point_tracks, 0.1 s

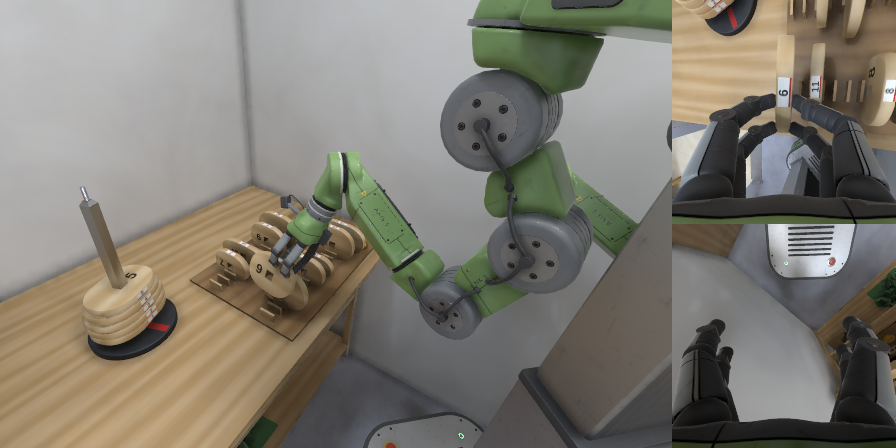R 470 121 832, -8 84 53, -98 3 -20, 126, tips 18 -74 147, 18 74 147, -18 74 147, -18 -74 147. L -113 94 708, -50 77 39, 46 -15 88, 11, tips 18 13 146, 18 -14 146, -18 -15 145, -18 13 145. Base. Camera 637, 8 -84 -53
0: (530.7, 231.0, 0.769)
1: (535.8, 266.9, 0.847)
2: (487.9, 270.4, 0.818)
3: (0.018, -0.074, 0.147)
4: (0.018, 0.074, 0.147)
5: (-0.018, 0.074, 0.147)
6: (-0.018, -0.074, 0.147)
10: (310.3, 223.9, 0.661)
11: (289.2, 263.0, 0.722)
12: (280.8, 266.7, 0.694)
13: (0.018, 0.013, 0.146)
14: (0.018, -0.014, 0.146)
15: (-0.018, -0.015, 0.145)
16: (-0.018, 0.013, 0.145)
base: (0.000, 0.000, 0.000)

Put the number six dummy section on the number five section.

0: (530.7, 231.0, 0.769)
1: (535.6, 266.9, 0.847)
2: (487.8, 270.4, 0.818)
10: (320.7, 210.9, 0.669)
11: (289.2, 250.6, 0.707)
12: (284.3, 251.0, 0.689)
13: (0.018, -0.011, 0.132)
14: (0.018, 0.022, 0.124)
15: (-0.018, 0.021, 0.124)
16: (-0.018, -0.022, 0.124)
